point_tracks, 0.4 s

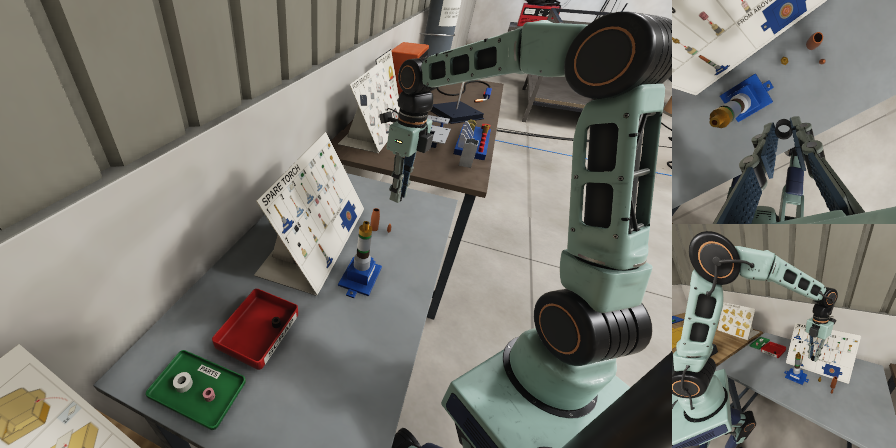R 160 -83 879, -4 79 62, 62 -46 63, 20. Base. Camera 721, 3 -78 -62
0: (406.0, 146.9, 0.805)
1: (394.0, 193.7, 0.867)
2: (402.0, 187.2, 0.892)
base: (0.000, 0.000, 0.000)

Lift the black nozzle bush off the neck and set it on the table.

0: (427.9, 152.6, 0.877)
1: (416.0, 194.9, 0.941)
2: (421.9, 189.6, 0.963)
